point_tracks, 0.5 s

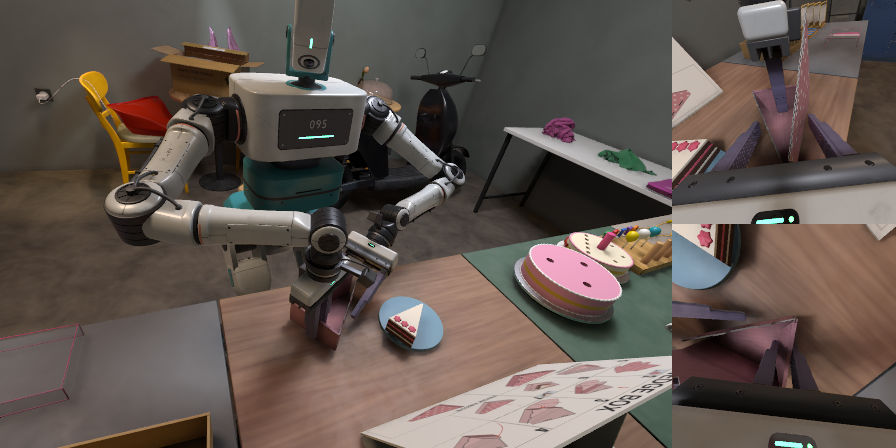R -43 219 682, -11 81 58, -57 42 -70, 22. L 3 177 732, -56 75 -35, -81 -42 41, 88. Base. Camera 581, 14 -82 -55
0: (319.9, 286.9, 0.613)
1: (320.9, 319.8, 0.697)
2: (308.8, 332.4, 0.668)
10: (364.3, 258.9, 0.774)
11: (317.8, 288.5, 0.755)
12: (356.3, 312.9, 0.710)
base: (0.000, 0.000, 0.000)

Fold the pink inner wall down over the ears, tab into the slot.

0: (319.1, 287.9, 0.611)
1: (319.0, 321.5, 0.693)
2: (309.4, 331.6, 0.670)
10: (364.3, 258.9, 0.774)
11: (317.8, 288.5, 0.755)
12: (356.3, 313.0, 0.710)
